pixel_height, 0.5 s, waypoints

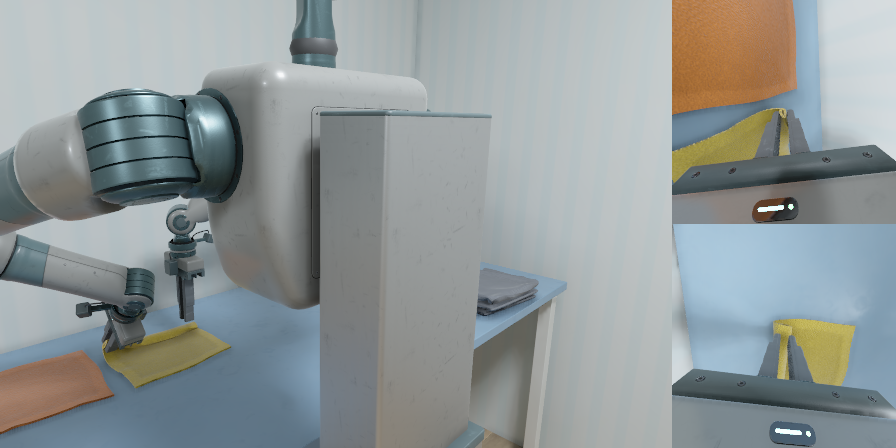R -389 508 1162, 0 100 0, 71 0 -71, 14. L -524 516 1015, -50 71 50, -50 -71 50, 14. Base. Camera 563, 0 22 98, 100 -1 0

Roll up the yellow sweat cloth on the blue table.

R186314054 L105350030528500528500 B500500500
